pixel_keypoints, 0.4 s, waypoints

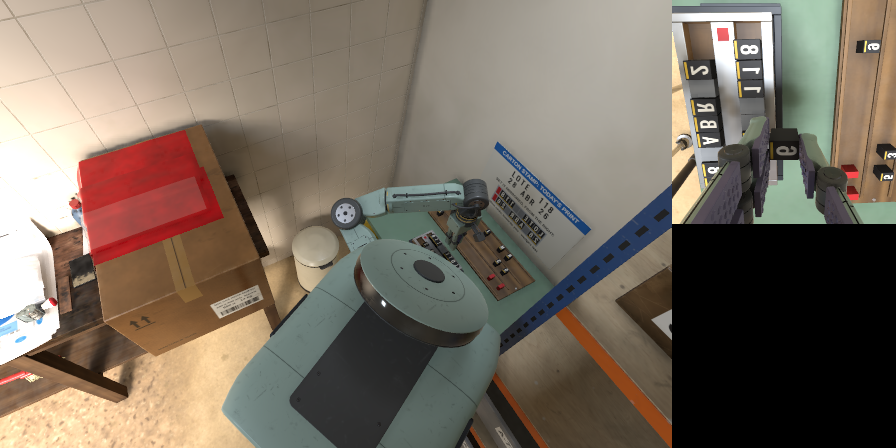R 396 56 1233, 4 55 83, 90 -38 21, 21. Base. Camera 1209, 0 -57 -82

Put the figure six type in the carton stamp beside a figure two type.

R595483520585516519593510518
